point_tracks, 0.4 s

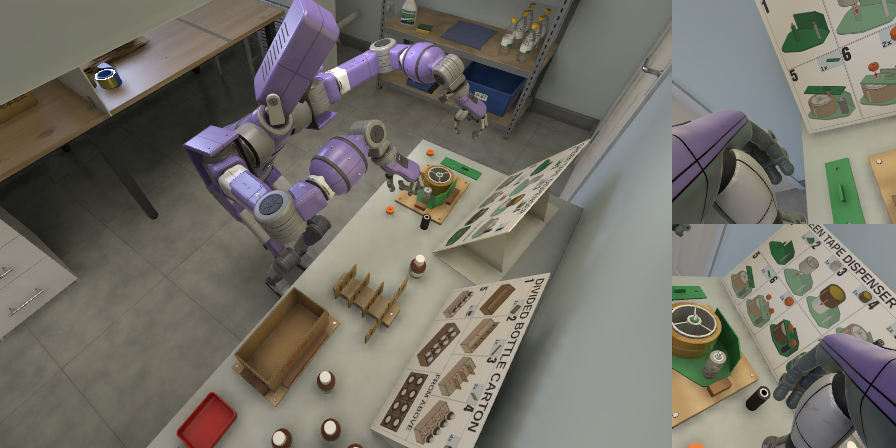R 186 -99 1019, 3 59 81, 98 13 -12, 35, tips 15 22 124, 24 72 126, 7 72 125, -10 40 66. L 431 -303 1189, 3 58 81, -95 -22 20, 36, tips 15 -21 124, 24 -73 125, 7 -73 125, -10 -40 66. Base. Camera 935, -3 -59 -81
0: (406.5, 156.6, 0.922)
1: (391.0, 186.8, 1.022)
2: (410.6, 189.0, 1.016)
3: (0.015, 0.022, 0.124)
4: (0.024, 0.072, 0.126)
5: (0.007, 0.072, 0.125)
6: (-0.010, 0.040, 0.066)
10: (475.9, 99.9, 1.092)
11: (456.8, 129.7, 1.195)
12: (474.4, 132.6, 1.184)
13: (0.015, -0.021, 0.124)
14: (0.024, -0.073, 0.125)
15: (0.007, -0.073, 0.125)
16: (-0.010, -0.040, 0.066)
base: (0.000, 0.000, 0.000)

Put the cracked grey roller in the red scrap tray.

0: (432.4, 145.9, 0.973)
1: (415.5, 176.5, 1.072)
2: (434.3, 176.7, 1.069)
4: (0.024, 0.071, 0.126)
6: (-0.009, 0.040, 0.066)
10: (473.8, 97.0, 1.095)
11: (455.4, 126.3, 1.200)
12: (472.3, 131.0, 1.184)
